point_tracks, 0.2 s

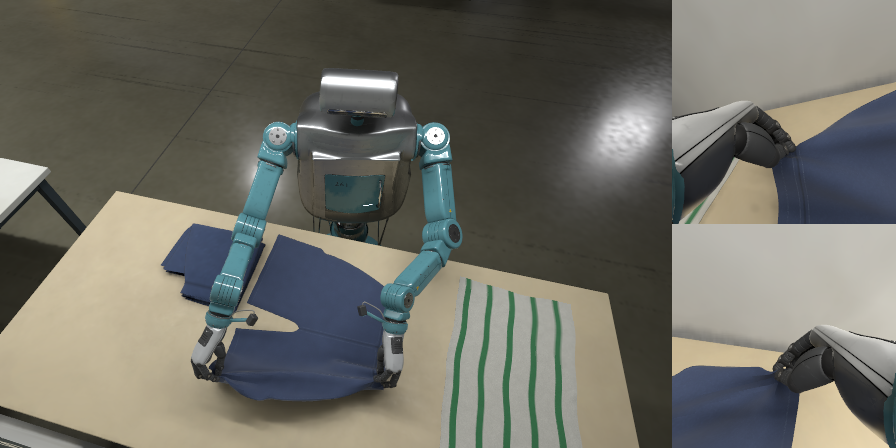R -301 381 961, 14 85 51, -68 46 -57, 0, tips 14 47 122, 22 55 125, 3 54 124. L 112 406 1004, -32 77 55, -27 -63 73, 0, tips 12 -53 119, 21 -48 123, 2 -58 126. Base. Camera 1951, 1 -60 -80
0: (201.5, 340.5, 0.900)
1: (220.1, 370.1, 0.967)
2: (213.4, 375.5, 0.955)
3: (0.014, 0.047, 0.122)
4: (0.022, 0.055, 0.125)
5: (0.003, 0.054, 0.124)
10: (395.4, 349.1, 0.938)
11: (375.8, 372.4, 1.011)
12: (378.4, 379.3, 0.997)
13: (0.012, -0.053, 0.119)
14: (0.021, -0.048, 0.123)
15: (0.002, -0.058, 0.126)
base: (0.000, 0.000, 0.000)

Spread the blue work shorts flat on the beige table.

0: (201.5, 340.2, 0.899)
1: (220.0, 370.0, 0.966)
2: (213.3, 375.4, 0.954)
3: (0.018, 0.069, 0.110)
4: (0.020, 0.035, 0.115)
5: (0.005, 0.045, 0.120)
10: (395.5, 348.9, 0.938)
11: (375.9, 372.3, 1.011)
12: (378.5, 379.2, 0.996)
13: (0.018, -0.069, 0.110)
14: (0.020, -0.036, 0.116)
15: (0.004, -0.046, 0.120)
